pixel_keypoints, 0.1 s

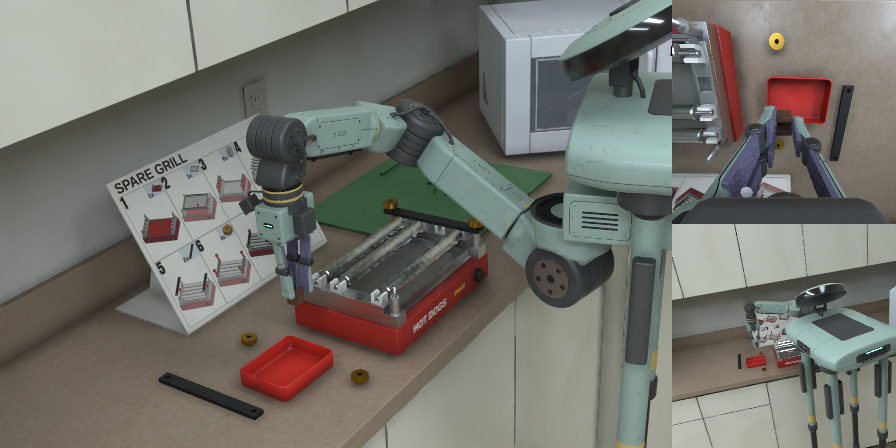R -67 95 1553, 8 90 42, -58 39 -72, 18. Base. Camera 894, -7 -90 -42

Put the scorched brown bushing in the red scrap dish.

R439528503450624499443632507 B500500500
